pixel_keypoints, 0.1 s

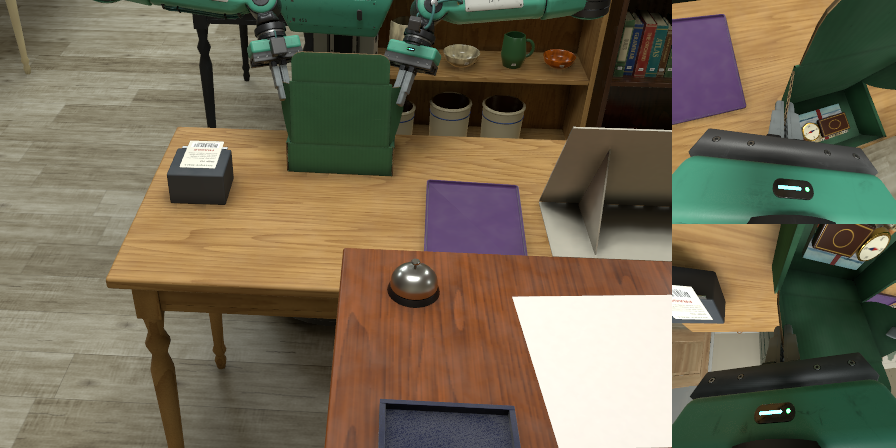R -112 -283 1729, 22 97 -5, 94 -20 29, 2. L 135 -269 1713, -32 95 -2, -87 -29 40, 2. Base. Camera 954, 0 -81 -58

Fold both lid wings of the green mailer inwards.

R445226503447306502454305500 L570233504555312500561314503 B500500500
